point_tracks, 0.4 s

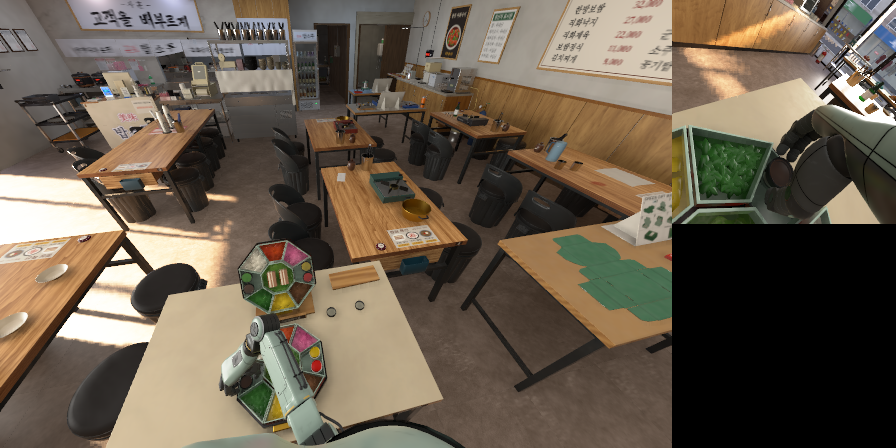R -311 541 771, 0 77 64, -86 32 -38, 49, tips 19 22 148, 31 90 150, 9 91 150, -13 48 79. Base. Head 38 40. Camera 1764, 0 -77 -64
0: (234.5, 367.9, 0.694)
1: (254.8, 374.4, 0.784)
2: (234.2, 386.4, 0.758)
3: (0.019, 0.022, 0.148)
4: (0.031, 0.090, 0.150)
5: (0.009, 0.091, 0.150)
6: (-0.013, 0.048, 0.079)
base: (0.000, 0.000, 0.000)
head: (0.662, 0.698)

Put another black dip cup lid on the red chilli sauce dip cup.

0: (233.6, 366.7, 0.688)
1: (254.1, 373.4, 0.778)
2: (233.4, 385.4, 0.751)
5: (0.009, 0.090, 0.150)
6: (-0.013, 0.048, 0.080)
